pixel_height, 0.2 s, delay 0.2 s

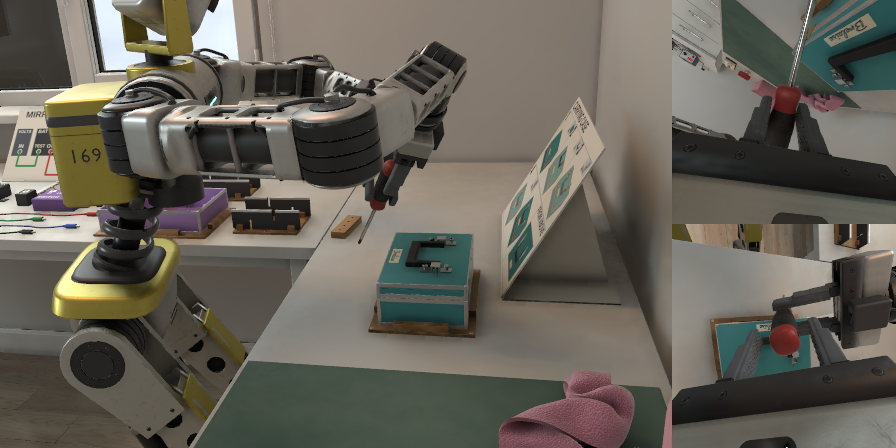R 67 314 1077, -31 82 48, 5 -49 87, 56. L 52 358 1104, -7 54 -84, 95 29 11, 30. Base. Camera 552, -2 34 94, 100 6 0

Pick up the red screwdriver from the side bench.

R384184215500500500500 L380194195500500500470 B500500500
